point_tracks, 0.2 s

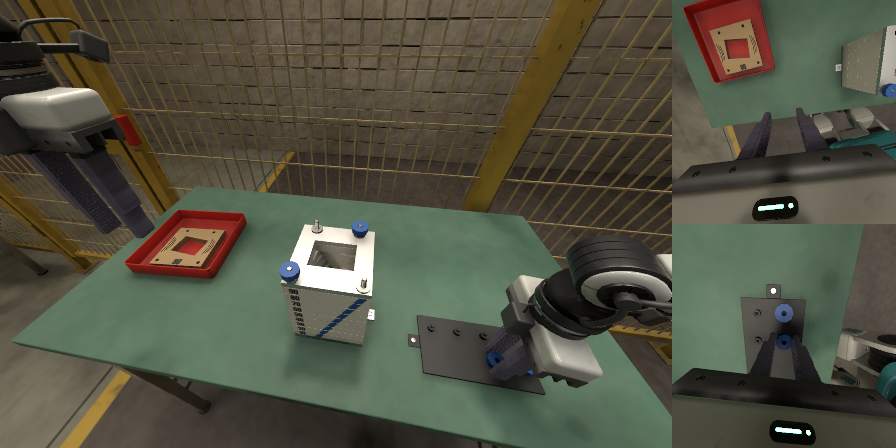R 289 246 402, 0 76 65, -27 63 -73, 28. L -300 1 317, 0 76 65, 99 11 -12, 46. Base. Head 1 41. Camera 470, 0 -76 -65
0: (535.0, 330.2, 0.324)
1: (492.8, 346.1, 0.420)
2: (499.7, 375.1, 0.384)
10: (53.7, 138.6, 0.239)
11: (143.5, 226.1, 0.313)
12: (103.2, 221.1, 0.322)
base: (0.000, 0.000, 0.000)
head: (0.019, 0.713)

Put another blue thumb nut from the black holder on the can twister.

0: (540.2, 324.3, 0.313)
1: (495.3, 345.6, 0.404)
2: (503.4, 367.3, 0.378)
10: (53.6, 138.4, 0.239)
11: (143.4, 225.9, 0.313)
12: (103.1, 221.0, 0.322)
